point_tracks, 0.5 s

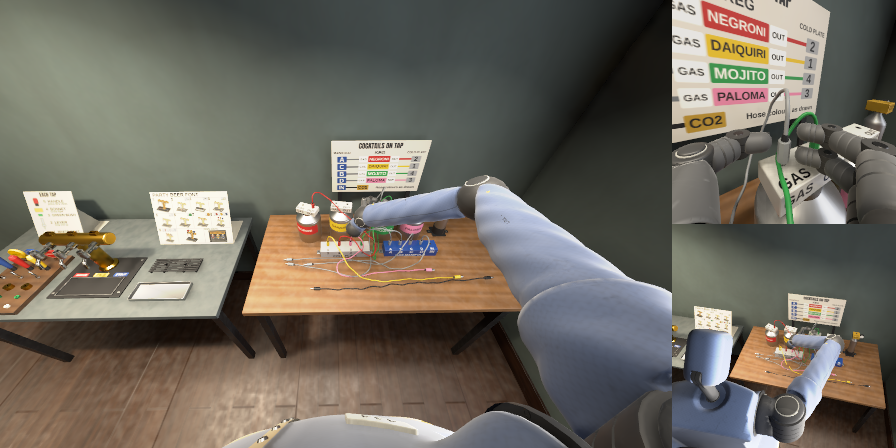R 230 -120 1160, 56 -53 63, 83 39 -40, 27, tips 0 -26 159, 15 24 160, -15 24 160. Base. Camera 971, 0 -72 -70
0: (368.6, 211.5, 1.084)
1: (375.3, 198.3, 1.170)
2: (383.6, 201.5, 1.151)
3: (0.000, -0.026, 0.159)
4: (0.015, 0.024, 0.160)
5: (-0.015, 0.024, 0.160)
base: (0.000, 0.000, 0.000)

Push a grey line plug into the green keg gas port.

0: (368.7, 211.6, 1.085)
1: (376.3, 198.8, 1.168)
2: (382.6, 201.2, 1.153)
3: (0.000, -0.020, 0.159)
4: (0.015, 0.018, 0.160)
5: (-0.015, 0.018, 0.160)
